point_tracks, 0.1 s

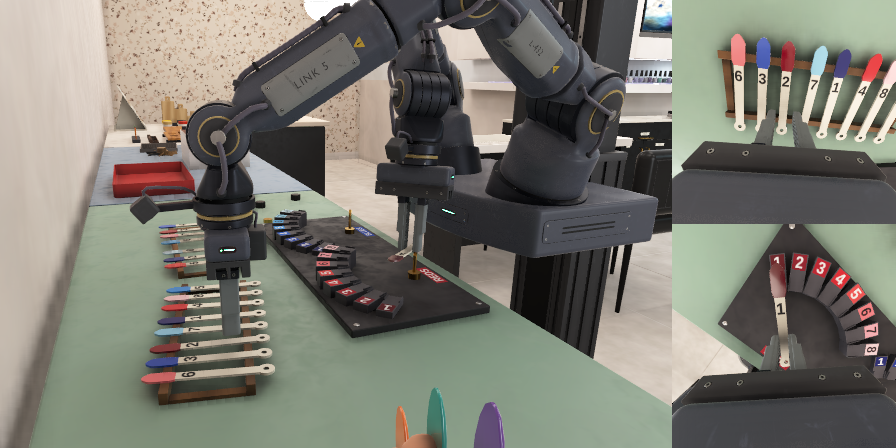R 115 29 804, -5 99 16, -92 -11 38, 12. L -128 115 629, -1 96 28, -23 -27 94, 24. Base. Camera 330, 1 -96 -27
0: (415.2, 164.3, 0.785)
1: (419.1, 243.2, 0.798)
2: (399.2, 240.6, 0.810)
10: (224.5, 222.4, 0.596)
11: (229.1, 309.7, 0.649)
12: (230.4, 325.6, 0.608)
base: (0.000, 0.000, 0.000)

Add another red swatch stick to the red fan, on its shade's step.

0: (415.3, 166.0, 0.787)
1: (415.6, 244.2, 0.802)
2: (402.9, 242.6, 0.810)
10: (226.1, 230.0, 0.598)
11: (229.7, 316.7, 0.651)
12: (231.0, 332.9, 0.610)
